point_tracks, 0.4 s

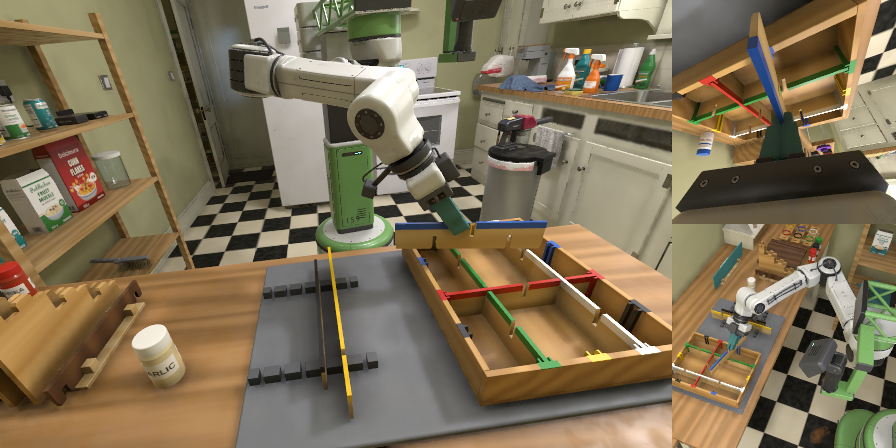R 202 0 509, 62 72 31, 13 -48 87, 4. Base. Camera 1247, -8 -88 -47
0: (417.2, 167.2, 0.472)
1: (457.6, 226.2, 0.498)
2: (454.6, 219.4, 0.519)
base: (0.000, 0.000, 0.000)

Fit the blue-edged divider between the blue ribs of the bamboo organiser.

0: (449.5, 174.7, 0.473)
1: (486.0, 228.1, 0.513)
2: (480.0, 222.6, 0.531)
